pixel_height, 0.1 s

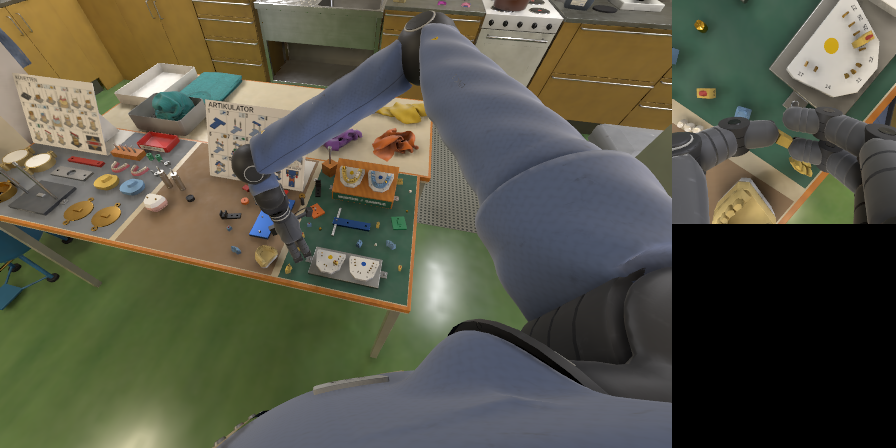R -114 753 477, 21 98 -1, 37 -9 -92, 6, tips 0 -17 159, 15 8 159, -15 15 160. Base. Head -20 52. Camera 802, 0 79 61, 100 0 0

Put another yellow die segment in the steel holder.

R306249058499533499494t500503499i500500500m500495498 B500500500
